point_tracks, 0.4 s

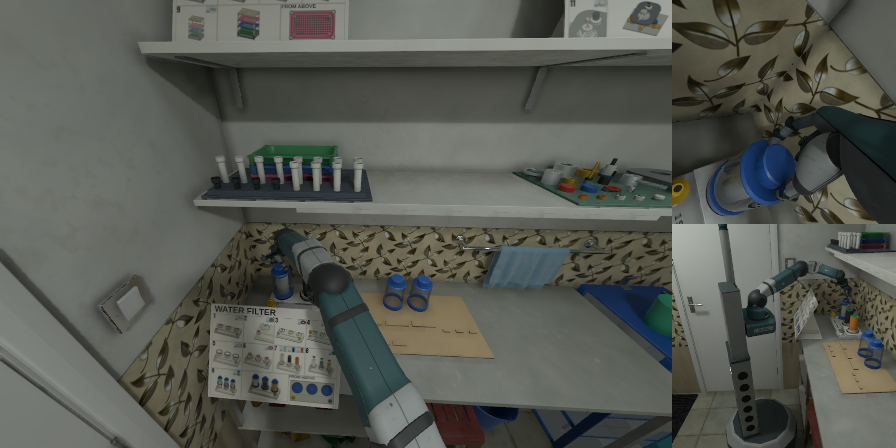R -244 183 971, 0 86 51, -47 -45 76, 19, tips -5 23 124, 35 68 125, 7 44 69. Base. Camera 847, 0 -86 -50
0: (274.9, 242.6, 0.910)
1: (280.0, 267.9, 0.956)
2: (277.4, 262.6, 0.986)
3: (-0.005, 0.023, 0.124)
4: (0.035, 0.068, 0.125)
5: (0.007, 0.044, 0.069)
base: (0.000, 0.000, 0.000)

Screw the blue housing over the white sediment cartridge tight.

0: (274.8, 242.6, 0.910)
1: (279.6, 267.1, 0.961)
2: (277.7, 263.3, 0.982)
3: (0.008, 0.027, 0.124)
4: (0.025, 0.063, 0.123)
5: (0.007, 0.044, 0.068)
